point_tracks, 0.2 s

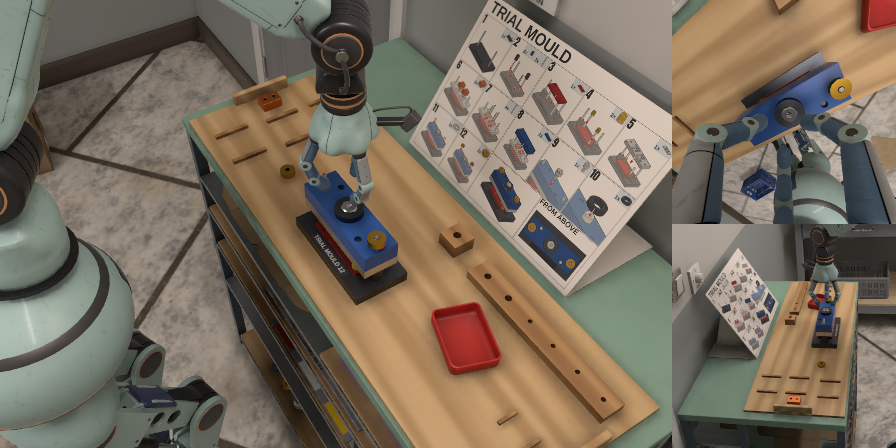R 14 -61 963, 3 65 76, -50 67 -55, 43, tips 0 -30 147, 25 15 146, -26 15 146. Base. Camera 848, -2 -66 -75
0: (343.0, 118.2, 0.872)
1: (354.8, 167.7, 0.981)
2: (333.7, 195.0, 0.946)
3: (0.000, -0.030, 0.147)
4: (0.025, 0.015, 0.146)
5: (-0.026, 0.015, 0.146)
base: (0.000, 0.000, 0.000)

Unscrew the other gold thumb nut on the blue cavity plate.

0: (358.1, 130.7, 0.850)
1: (375.3, 185.3, 0.952)
2: (339.8, 204.2, 0.929)
